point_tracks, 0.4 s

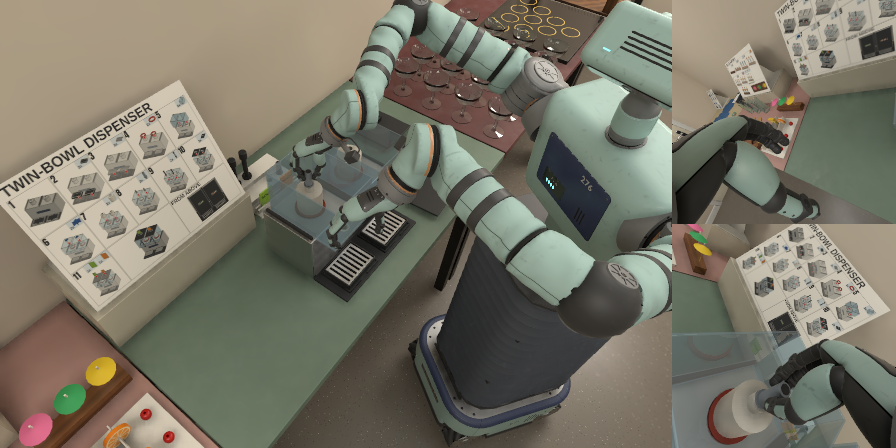R -60 -107 1036, -3 63 77, -99 -12 6, 11, tips 12 27 104, 20 50 105, 5 51 105. L 36 18 810, -1 62 78, 95 -24 21, 65, tips 13 0 105, 20 -78 106, 6 -78 105. Base. Camera 1807, 1 -62 -78
0: (306.7, 130.9, 0.943)
1: (314.5, 174.8, 1.035)
2: (300.7, 173.2, 1.037)
3: (0.012, 0.027, 0.104)
4: (0.020, 0.050, 0.105)
5: (0.005, 0.051, 0.105)
10: (360.3, 185.4, 0.716)
11: (379.6, 227.5, 0.818)
12: (332.7, 239.6, 0.801)
13: (0.013, 0.000, 0.105)
14: (0.020, -0.078, 0.106)
15: (0.006, -0.078, 0.105)
base: (0.000, 0.000, 0.000)

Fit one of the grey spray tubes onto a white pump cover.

0: (306.6, 130.9, 0.943)
1: (316.8, 175.1, 1.035)
2: (298.3, 172.9, 1.037)
3: (0.012, 0.021, 0.104)
4: (0.020, 0.057, 0.105)
5: (0.005, 0.057, 0.105)
10: (360.2, 185.5, 0.716)
11: (379.5, 227.6, 0.818)
12: (332.6, 239.7, 0.801)
